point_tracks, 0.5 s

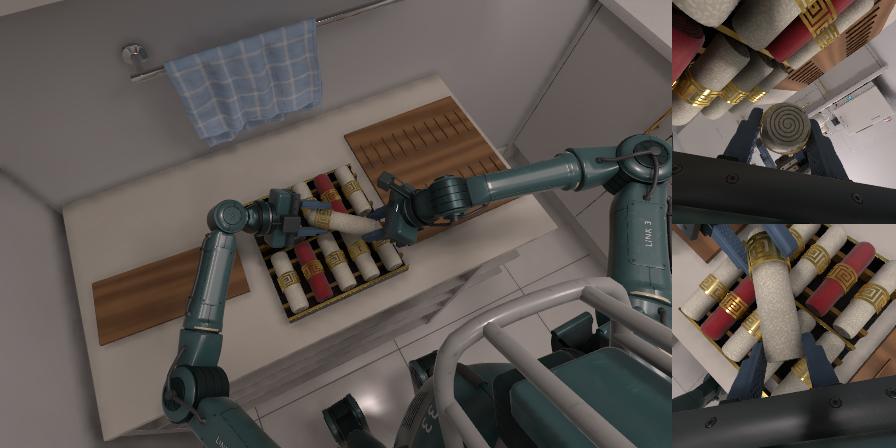R 73 7 837, -57 25 78, 22 -87 44, 38. L -28 -13 852, 84 -1 55, 16 -95 -27, 45. Base. Camera 893, 0 -44 -90
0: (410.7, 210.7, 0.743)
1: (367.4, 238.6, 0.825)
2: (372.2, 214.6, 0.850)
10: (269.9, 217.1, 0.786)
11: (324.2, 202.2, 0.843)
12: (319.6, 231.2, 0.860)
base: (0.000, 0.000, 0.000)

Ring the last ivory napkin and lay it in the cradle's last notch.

0: (410.9, 210.7, 0.743)
1: (367.9, 236.1, 0.827)
2: (371.8, 216.7, 0.847)
10: (289.0, 221.0, 0.783)
11: (341.9, 208.3, 0.841)
12: (337.7, 232.4, 0.855)
